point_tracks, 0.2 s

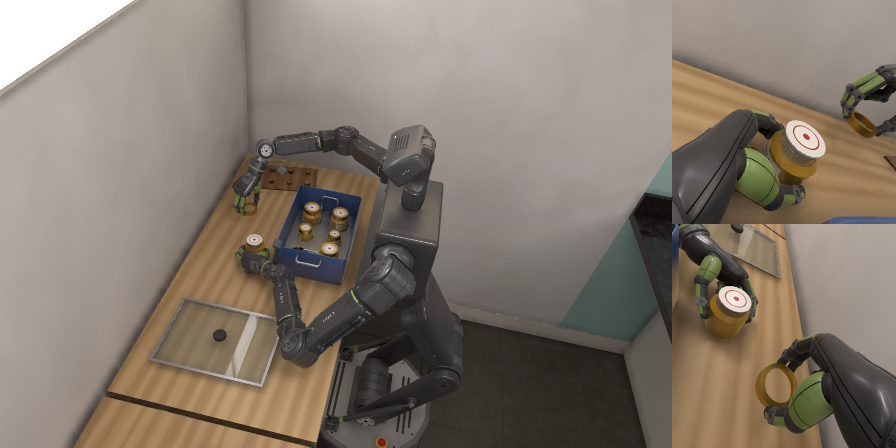R -318 -62 1862, -8 73 68, -62 50 -60, 51, tips 15 13 124, 24 80 125, 6 79 125, -10 42 56, -22 41 51. L -285 91 1797, -4 -29 96, 100 6 6, 61, tips 15 -9 124, 24 -85 125, 6 -86 125, -10 -42 56, -22 -42 51. Base. Camera 1348, 9 -73 -68
0: (246.4, 180.0, 1.780)
1: (254.8, 201.3, 1.883)
2: (240.6, 210.6, 1.840)
3: (0.015, 0.013, 0.124)
4: (0.024, 0.080, 0.125)
5: (0.006, 0.079, 0.125)
6: (-0.010, 0.042, 0.056)
7: (-0.022, 0.041, 0.051)
10: (250.3, 261.2, 1.682)
11: (265.7, 249.6, 1.799)
12: (242.5, 248.3, 1.794)
13: (0.015, -0.009, 0.124)
14: (0.024, -0.085, 0.125)
15: (0.006, -0.086, 0.125)
16: (-0.010, -0.042, 0.056)
17: (-0.022, -0.042, 0.051)
base: (0.000, 0.000, 0.000)

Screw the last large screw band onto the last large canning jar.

0: (247.4, 183.4, 1.755)
1: (252.6, 205.0, 1.856)
2: (244.7, 214.2, 1.817)
3: (0.018, 0.044, 0.117)
4: (0.023, 0.062, 0.122)
5: (0.006, 0.064, 0.121)
6: (-0.010, 0.042, 0.057)
7: (-0.021, 0.041, 0.051)
10: (250.3, 261.1, 1.682)
11: (263.7, 249.5, 1.799)
12: (244.7, 248.4, 1.794)
13: (0.017, -0.041, 0.118)
14: (0.023, -0.068, 0.123)
15: (0.006, -0.070, 0.122)
16: (-0.010, -0.041, 0.057)
17: (-0.021, -0.041, 0.051)
